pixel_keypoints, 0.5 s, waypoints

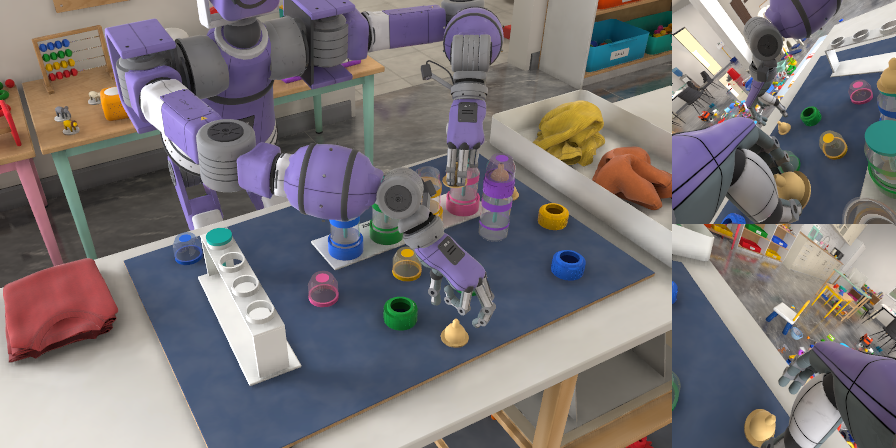R 200 136 1106, 4 81 58, 80 32 -50, 64, tips 15 7 125, 24 87 126, 6 86 126, -10 40 66. L 225 -94 1270, 4 82 58, 15 -58 80, 27, tips 15 -24 124, 24 -67 125, 6 -66 125, -10 -43 56. Base. Camera 841, -4 -81 -58

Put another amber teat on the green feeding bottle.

R625537498597608500644640497t500500500i500500500m500500500r500500500 L634292562630369554629381565t501488497i499507498m501504499r500500500 B500500500
